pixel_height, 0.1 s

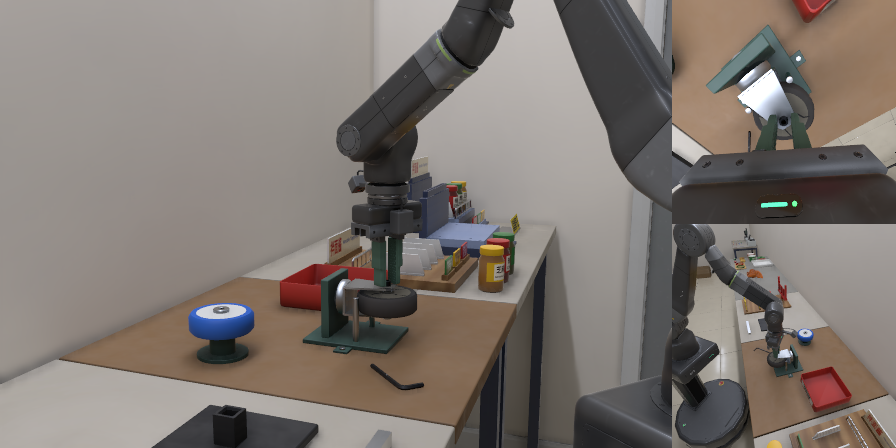R 81 268 1064, 0 100 0, 80 0 59, 19. Base. Camera 375, 0 17 99, 100 1 0

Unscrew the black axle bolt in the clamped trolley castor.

R386276107500549500500 B500500500
